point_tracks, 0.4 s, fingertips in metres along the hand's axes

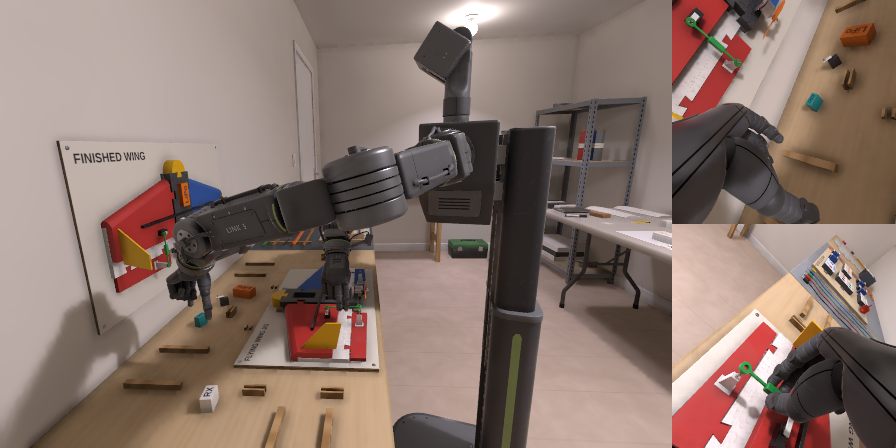R 16 187 759, 3 97 23, -6 23 -97, 4, tips 13 30 105, 20 46 106, 5 46 106, -8 35 50, -18 34 45. L -276 168 660, 3 97 23, 72 14 -69, 47, tips 13 1 105, 12 -80 106, 6 -37 62, -8 -34 55, -18 -33 50. Base. Camera 426, -3 -97 -23
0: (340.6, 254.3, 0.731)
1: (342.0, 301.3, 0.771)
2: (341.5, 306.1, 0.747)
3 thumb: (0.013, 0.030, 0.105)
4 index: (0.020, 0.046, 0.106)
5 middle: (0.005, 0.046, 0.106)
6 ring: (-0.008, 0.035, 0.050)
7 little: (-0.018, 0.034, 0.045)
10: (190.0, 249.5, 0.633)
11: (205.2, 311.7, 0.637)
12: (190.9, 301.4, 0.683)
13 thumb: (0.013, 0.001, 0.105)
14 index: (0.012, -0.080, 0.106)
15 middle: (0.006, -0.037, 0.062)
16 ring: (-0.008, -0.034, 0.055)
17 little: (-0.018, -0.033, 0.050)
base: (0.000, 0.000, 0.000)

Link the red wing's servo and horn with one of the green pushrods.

0: (341.9, 254.2, 0.736)
1: (341.6, 301.9, 0.770)
2: (341.3, 305.7, 0.751)
3 thumb: (0.014, 0.038, 0.102)
4 index: (0.019, 0.041, 0.104)
5 middle: (0.005, 0.042, 0.104)
6 ring: (-0.008, 0.034, 0.050)
10: (190.1, 249.4, 0.634)
11: (205.3, 311.7, 0.638)
12: (191.0, 301.4, 0.684)
17 little: (-0.017, -0.033, 0.050)
